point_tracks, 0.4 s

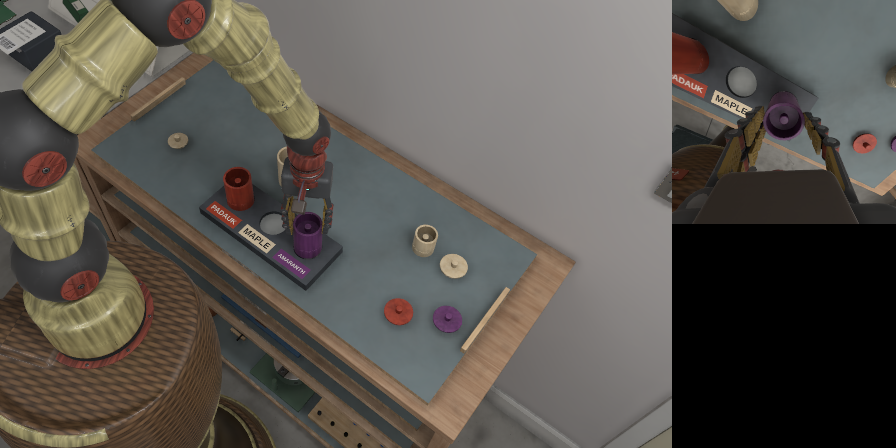R -58 -2 1326, -3 56 83, 99 12 -4, 60. Base. Camera 1232, 3 -56 -83
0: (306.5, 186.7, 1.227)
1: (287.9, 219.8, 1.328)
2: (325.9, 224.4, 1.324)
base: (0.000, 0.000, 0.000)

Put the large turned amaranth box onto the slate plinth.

0: (306.4, 188.8, 1.231)
1: (289.3, 221.8, 1.332)
2: (324.4, 226.0, 1.329)
